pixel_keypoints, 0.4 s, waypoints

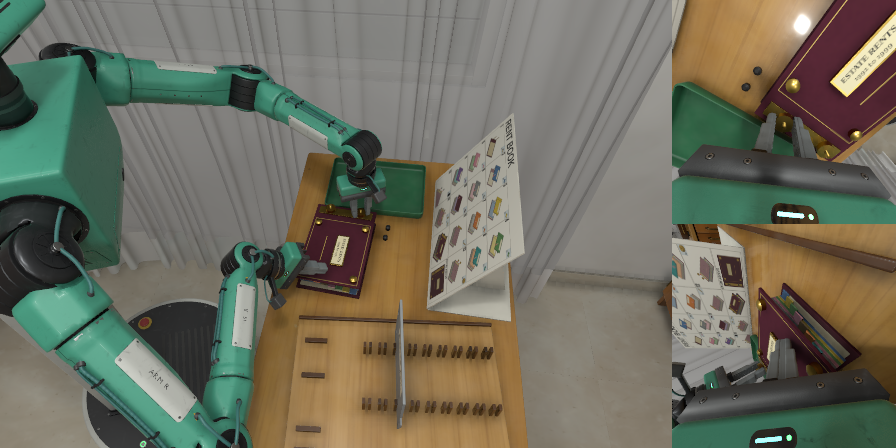R -35 105 1135, 78 11 62, -51 69 52, 0. L 64 -34 1234, 3 63 78, -97 22 -13, 23. Base. Camera 1014, -3 -63 -78

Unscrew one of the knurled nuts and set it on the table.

R441560500486560501482568501 L524430499523483497525474502 B500500500
